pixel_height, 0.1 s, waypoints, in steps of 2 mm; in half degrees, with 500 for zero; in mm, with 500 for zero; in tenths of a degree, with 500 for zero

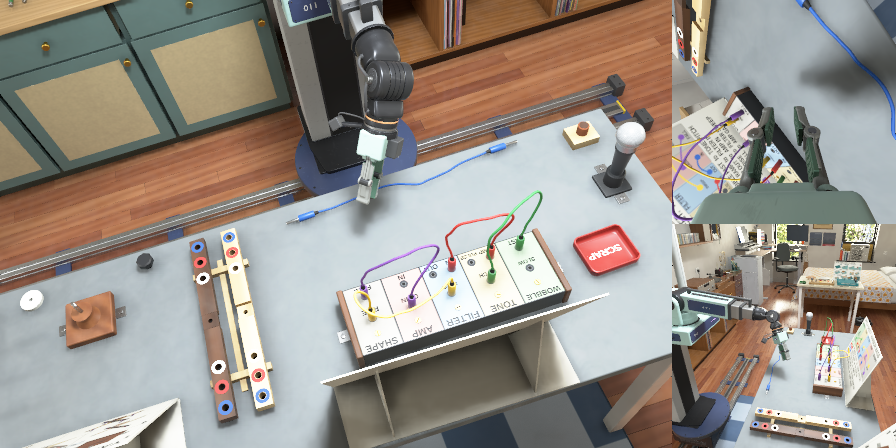R -74 988 721, -26 84 -48, 38 54 75, 26. Base. Camera 1903, -12 83 55, 99 14 0

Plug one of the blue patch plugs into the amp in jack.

R356190456508492510500 B500500500
